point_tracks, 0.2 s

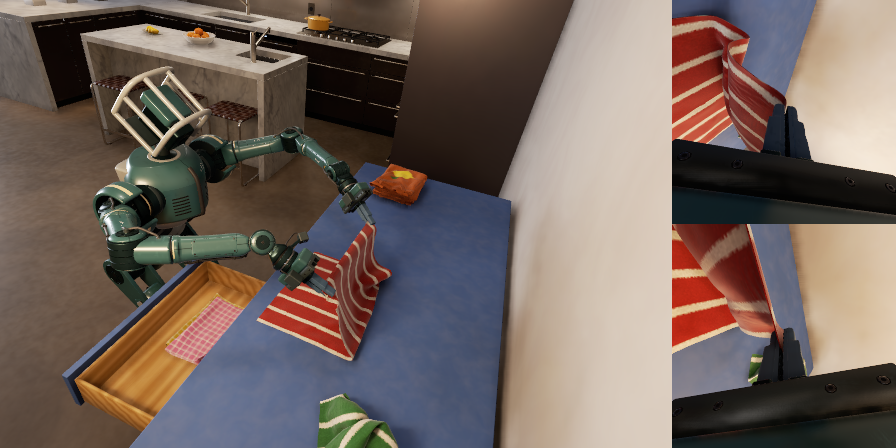R -17 171 1002, 78 61 14, 55 -56 -62, 2. L 110 -6 1277, 48 82 -30, 55 -55 -63, 2. Base. Camera 1761, 10 -81 -57
0: (290.0, 262.9, 0.984)
1: (325.7, 293.3, 1.008)
2: (330.5, 289.3, 0.995)
10: (350.7, 191.3, 1.313)
11: (371.4, 219.3, 1.270)
12: (367.3, 223.1, 1.284)
base: (0.000, 0.000, 0.000)

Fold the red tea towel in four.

0: (280.6, 262.4, 0.992)
1: (314.6, 293.8, 1.019)
2: (319.1, 290.5, 1.006)
10: (343.9, 190.8, 1.327)
11: (363.2, 219.6, 1.289)
12: (359.3, 222.9, 1.301)
